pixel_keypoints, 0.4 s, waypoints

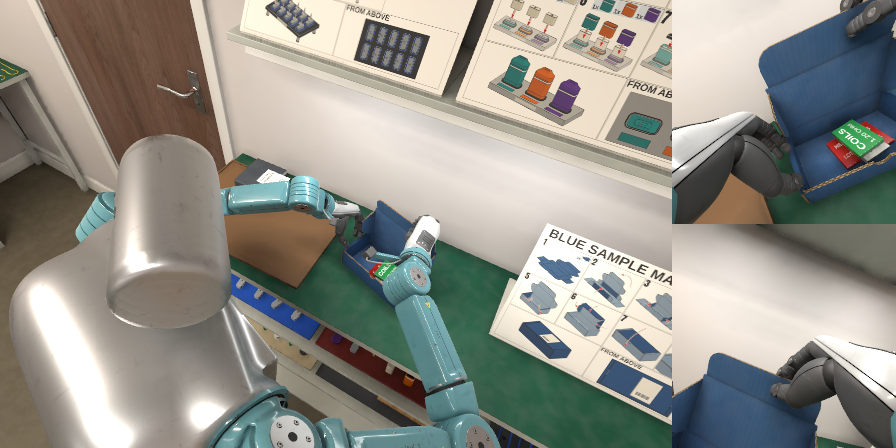R 186 12 957, 0 -6 100, 63 -77 -4, 0, tips 17 41 123, 22 54 126, 5 52 124. L 43 38 1088, 19 81 56, -65 53 -55, 34, tips 15 -22 124, 21 -71 125, 4 -72 125. Base. Camera 1741, 3 -66 -75

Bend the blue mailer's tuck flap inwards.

R573553538572525527575516520t502532483i497473487m500491495 L507469511507534507521516512t499502500i500491501m500500500 B500500500
